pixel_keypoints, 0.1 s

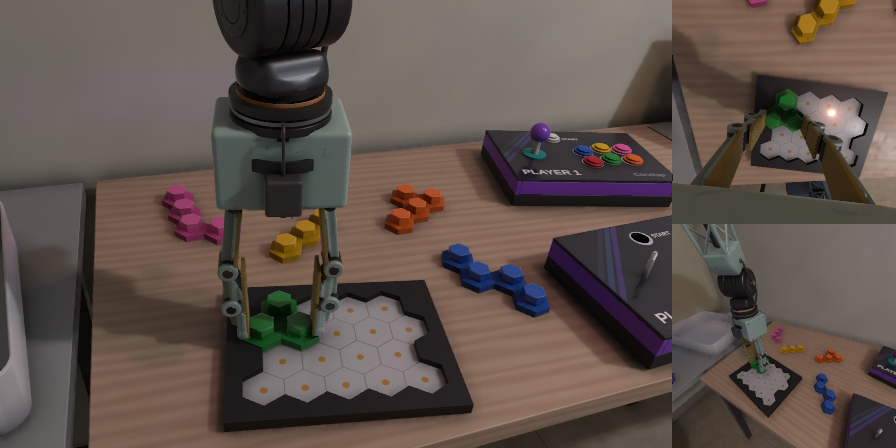R -62 99 634, -6 82 57, 99 -2 13, 70. Base. Camera 491, 6 -82 -57

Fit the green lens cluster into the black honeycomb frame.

R444500500399633499487627501 B500500500
